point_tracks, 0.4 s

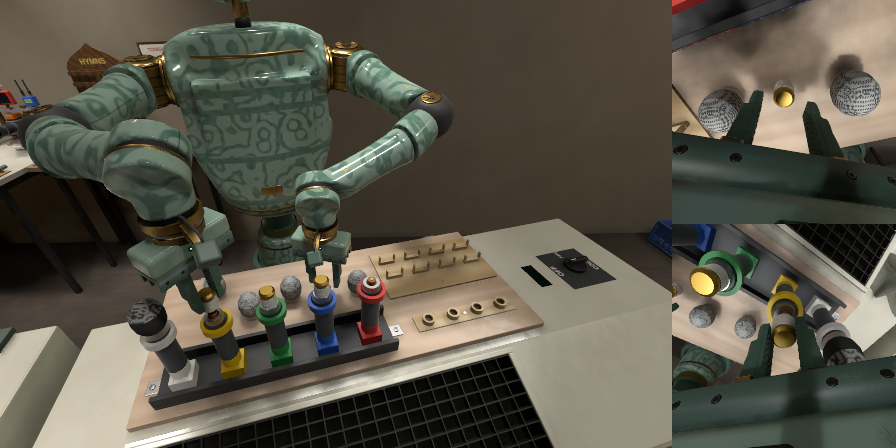R -189 106 439, 3 81 58, -52 51 -68, 24. L -25 119 654, 4 82 58, -96 -14 26, 45. Base. Camera 523, -4 -82 -58
0: (178.1, 230.0, 0.370)
1: (217.6, 285.6, 0.455)
2: (192.7, 306.1, 0.424)
10: (319.8, 233.8, 0.585)
11: (309.7, 274.9, 0.663)
12: (337.7, 280.4, 0.646)
base: (0.000, 0.000, 0.000)

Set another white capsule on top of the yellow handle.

0: (178.2, 231.7, 0.370)
1: (211.2, 292.5, 0.446)
2: (199.9, 301.8, 0.433)
10: (319.7, 233.7, 0.585)
11: (309.6, 274.9, 0.663)
12: (337.7, 280.3, 0.646)
